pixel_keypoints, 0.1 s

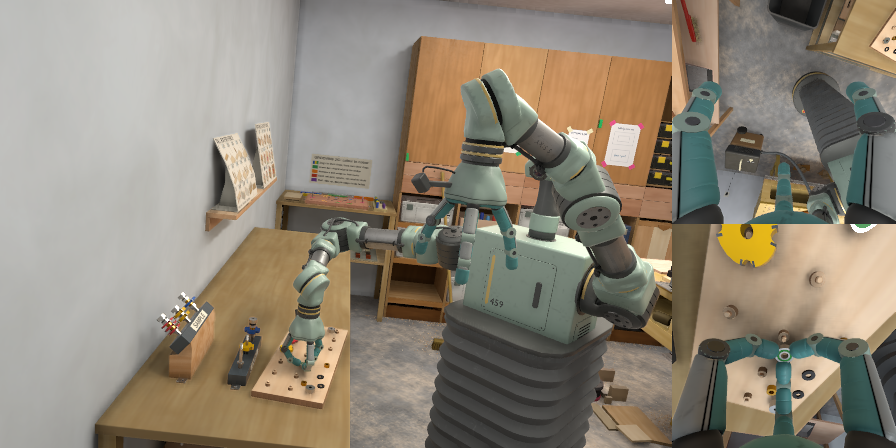R -87 383 1403, -10 97 22, 97 14 -18, 15, tips 0 -15 131, 14 8 132, -14 7 131. L 197 56 800, -10 97 22, -69 -23 69, 142, tips 0 82 147, 71 -41 147, -71 -41 147. Base. Camera 711, 10 -97 -22

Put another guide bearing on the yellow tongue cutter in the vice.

R471624494464686494470689494t500508495i488493492m512494492 L639437500 B500500500
